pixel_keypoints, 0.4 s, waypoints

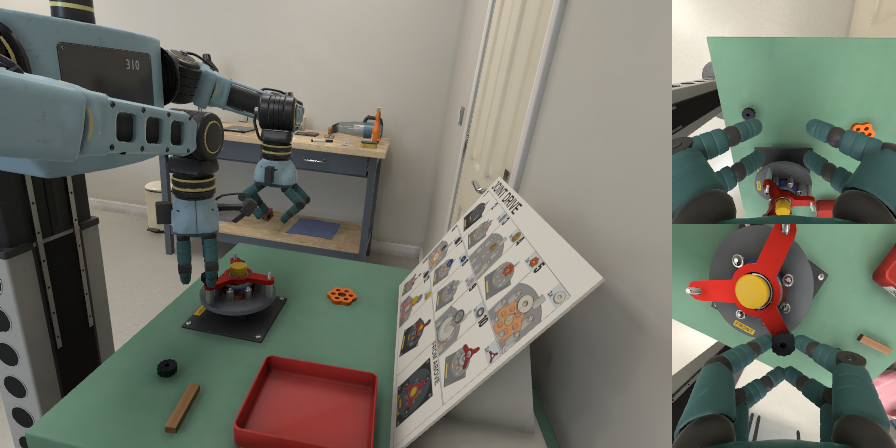R -219 82 614, -8 93 34, 36 35 -86, 19, tips 19 -18 130, 19 17 130, -19 6 126, -19 -5 126. L -131 -8 823, -9 93 35, 98 15 -14, 38, tips 19 27 112, 19 -27 112, -19 -27 111, -19 27 112. Base. Camera 403, 9 -94 -34

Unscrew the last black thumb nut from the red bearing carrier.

R367472480361580454377582509t499518492i500475487m500488494r500512493 L440410500452496499423490500t500500500i500500500m500500500r500500501 B500500500
